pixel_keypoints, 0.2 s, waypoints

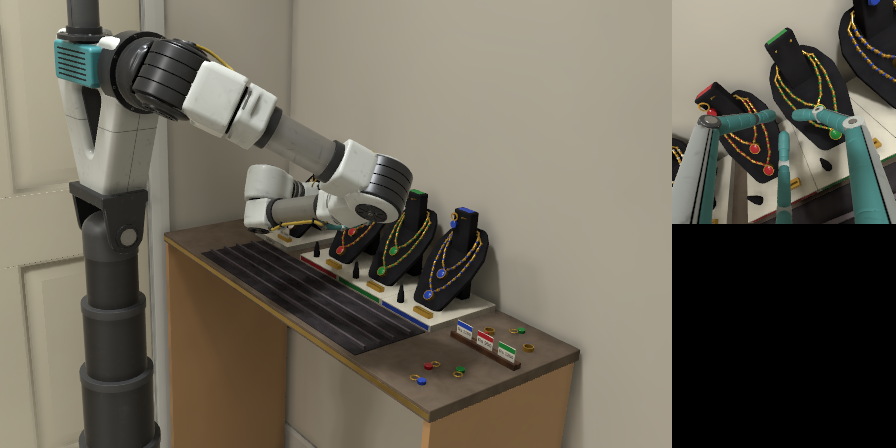R 60 -14 1811, 72 24 65, -6 96 -28, 26, tips 0 -19 200, 16 10 200, -17 10 200. Base. Camera 722, 4 -95 -32

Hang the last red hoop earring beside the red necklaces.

R501480463537500464530527465t500500500i500500500m500500500 B500500500
